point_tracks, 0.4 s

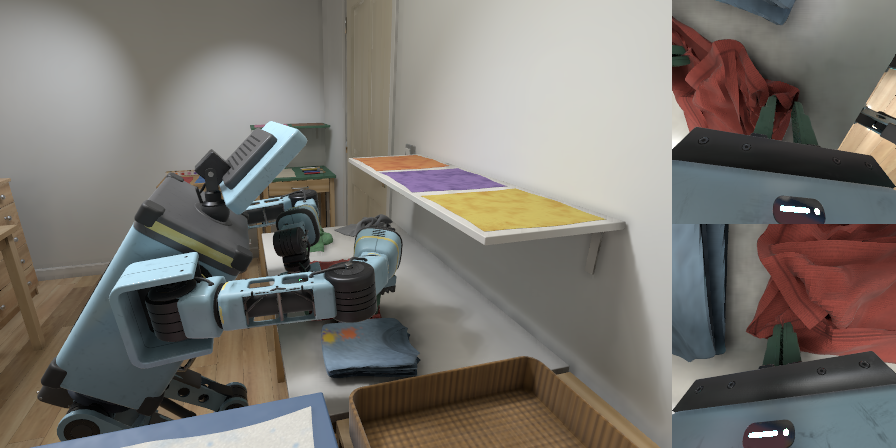R 104 240 1075, -8 96 27, -54 -27 80, 2. L -67 234 1063, 25 90 35, -95 30 -7, 23. Base. Camera 598, -1 -95 -33
0: (376.4, 268.6, 1.042)
1: (374.2, 309.8, 1.066)
2: (369.4, 306.4, 1.083)
10: (298.6, 270.0, 1.021)
11: (303.6, 309.3, 1.062)
12: (318.3, 304.5, 1.065)
base: (0.000, 0.000, 0.000)

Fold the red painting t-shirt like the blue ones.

0: (376.4, 268.7, 1.042)
1: (374.0, 309.8, 1.066)
2: (369.6, 306.5, 1.083)
10: (299.5, 268.4, 1.021)
11: (304.4, 307.9, 1.062)
12: (319.1, 303.1, 1.065)
